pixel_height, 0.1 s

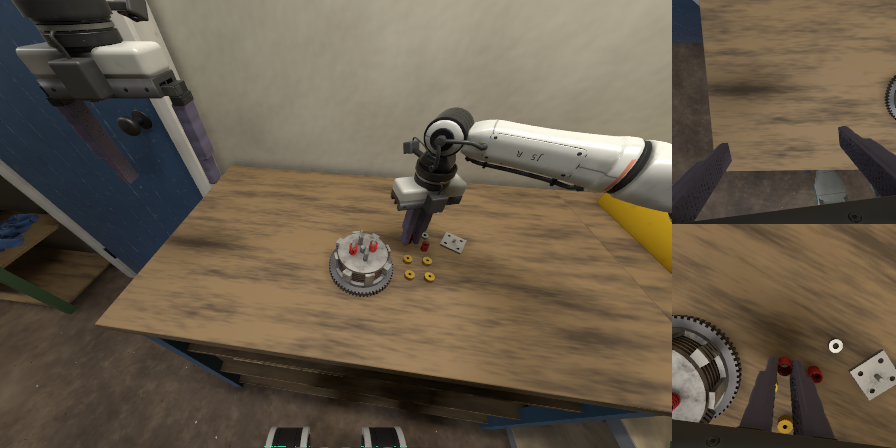R 180 413 354, 0 100 0, 99 0 17, 16. L -270 204 312, 0 100 0, 100 0 0, 128. Base. Head 0 46. Camera 456, 0 72 70, 100 0 0

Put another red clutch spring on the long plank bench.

R407242023500500500484 L169173252 B500500500 E500499
